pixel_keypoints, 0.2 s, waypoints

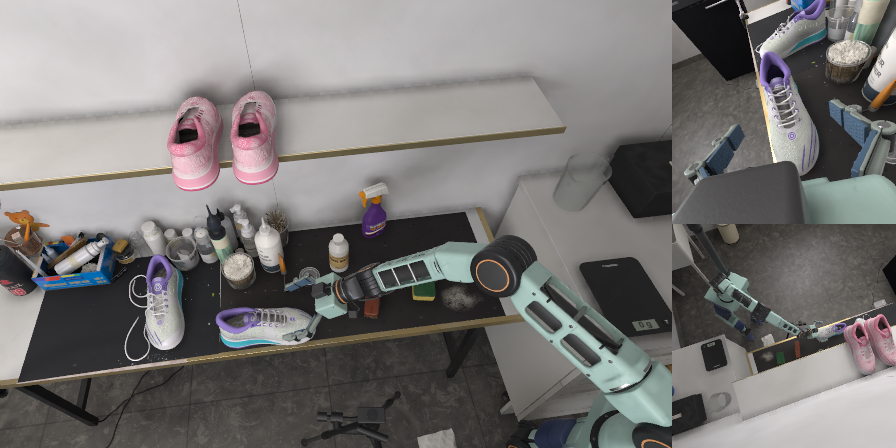R -134 241 1196, -80 38 46, -2 -79 61, 138. Camera 1205, -2 -60 -80

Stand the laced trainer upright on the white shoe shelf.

R473620523438677525441603519
